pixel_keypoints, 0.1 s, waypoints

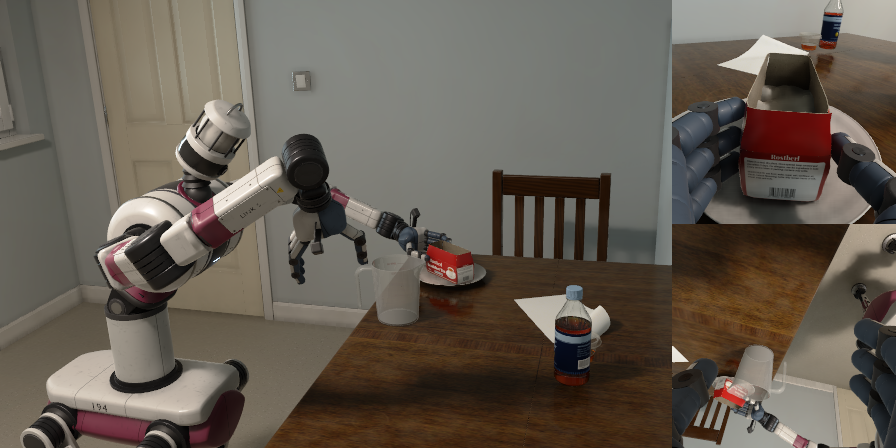R -10 72 1322, 17 74 65, -98 17 7, 99, tips 0 -59 145, 23 58 147, 0 58 147, -23 58 146. L 287 85 2032, 51 34 -79, -86 21 -47, 61, tips 0 41 145, 23 -35 146, 0 -37 147, -23 -37 147. Camera 1488, -6 -96 -29

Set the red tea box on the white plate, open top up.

R481482500527547499461564500t500500500i500500500m500501500r500500500 L574519500587548499611538501t500504500i500496500m500496500r500496500
